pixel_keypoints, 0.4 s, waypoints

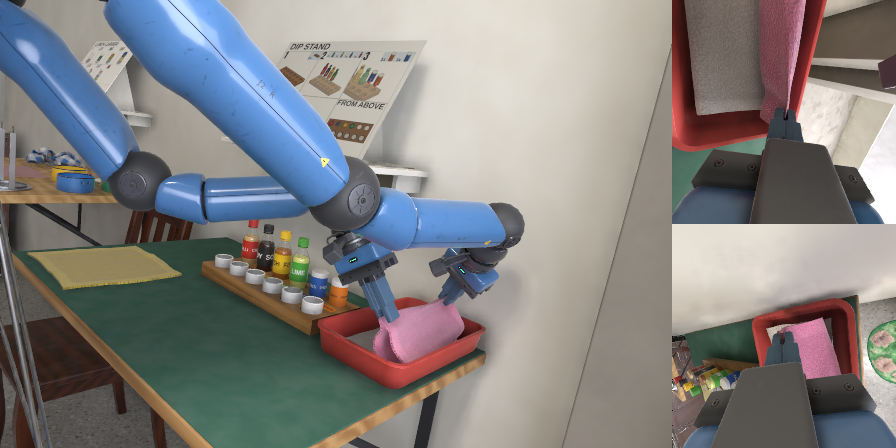R 226 145 958, -21 64 74, 55 70 -45, 5. L 87 153 804, 40 91 -6, 69 -34 -64, 4. Base. Camera 384, 15 -97 -19

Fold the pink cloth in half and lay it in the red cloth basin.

R621564522596609519602619522 L513545520541642528532644524 B500500500
